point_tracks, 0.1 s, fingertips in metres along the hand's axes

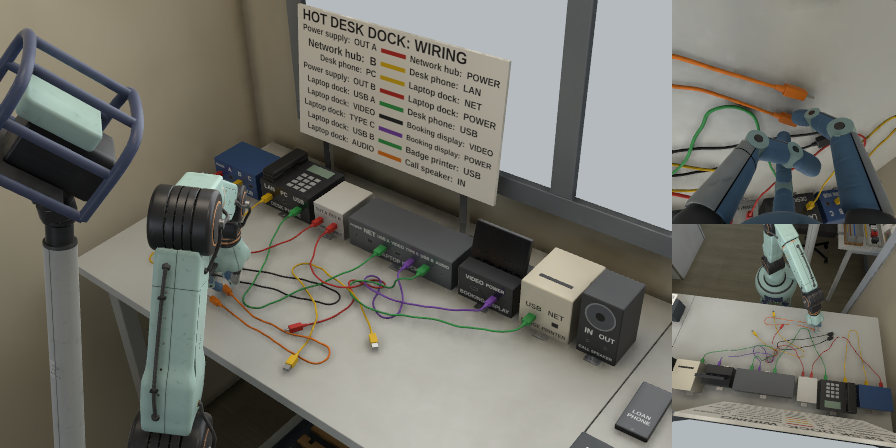R -228 130 1829, -6 69 73, -57 -62 54, 29, tips 0 29 102, 16 9 147, -17 9 147. Base. Camera 1179, -7 -81 -58
0: (225.6, 246.6, 1.742)
1: (233.0, 292.0, 1.816)
2: (221.5, 276.9, 1.842)
3 thumb: (0.000, 0.029, 0.102)
4 index: (0.016, 0.009, 0.147)
5 middle: (-0.017, 0.009, 0.147)
base: (0.000, 0.000, 0.000)

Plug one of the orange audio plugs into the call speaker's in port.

0: (226.0, 249.0, 1.743)
1: (233.4, 294.2, 1.818)
2: (222.0, 279.1, 1.844)
3 thumb: (0.000, 0.029, 0.103)
5 middle: (-0.017, 0.009, 0.146)
